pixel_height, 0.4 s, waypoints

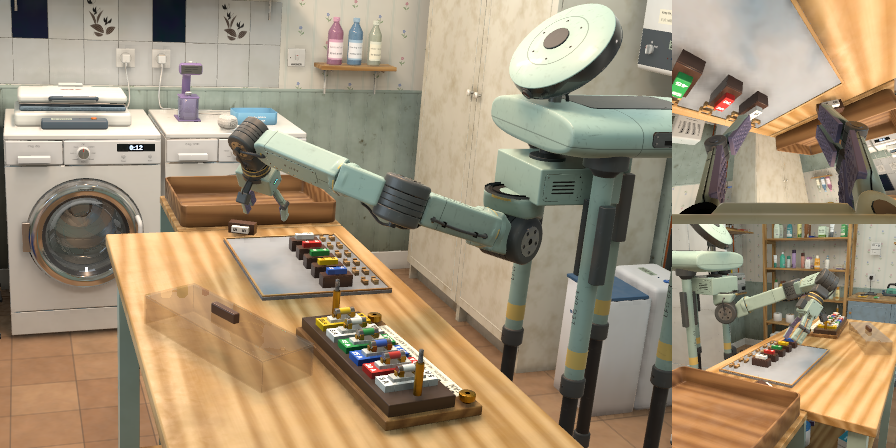R -125 584 2053, 14 79 60, -92 -13 38, 79. Base. Camera 708, 2 28 96, 100 -6 0

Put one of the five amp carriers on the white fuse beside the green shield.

R246197109514485484500 B500500500
